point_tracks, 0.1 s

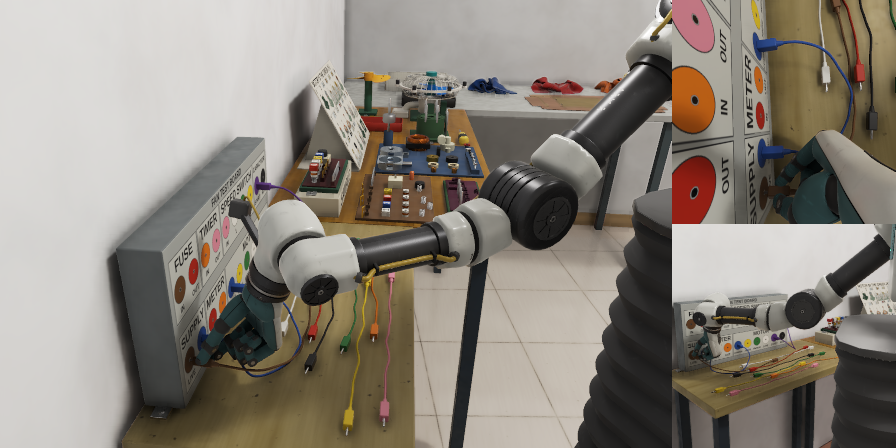R -176 181 740, -74 67 -8, 29 43 86, 0, tips 11 37 123, 16 56 126, 7 45 63, -10 43 56, -22 42 51. Base. Camera 532, 0 -91 -42
0: (272.0, 295.5, 0.750)
1: (202.7, 353.3, 0.732)
2: (209.9, 356.5, 0.749)
3: (0.011, 0.037, 0.123)
4: (0.016, 0.056, 0.126)
5: (0.007, 0.045, 0.063)
6: (-0.010, 0.043, 0.056)
7: (-0.022, 0.042, 0.051)
base: (0.000, 0.000, 0.000)

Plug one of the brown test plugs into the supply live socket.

0: (261.8, 292.4, 0.743)
1: (192.3, 350.9, 0.728)
2: (200.6, 354.3, 0.745)
3: (0.020, 0.064, 0.112)
4: (0.023, 0.025, 0.110)
5: (0.007, 0.045, 0.064)
7: (-0.022, 0.042, 0.050)
